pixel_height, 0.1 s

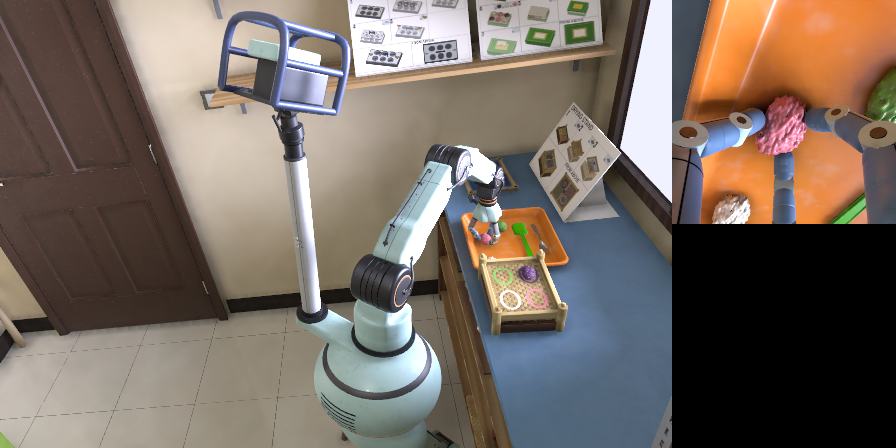R 374 1162 1438, 1 100 0, 99 -1 -10, 38, tips 0 -26 147, 24 14 146, -23 14 147. Base. Camera 1181, -8 58 81, 99 14 0

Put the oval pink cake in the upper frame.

R485234026500500500484t500503499i496497499m503498499 B500500500
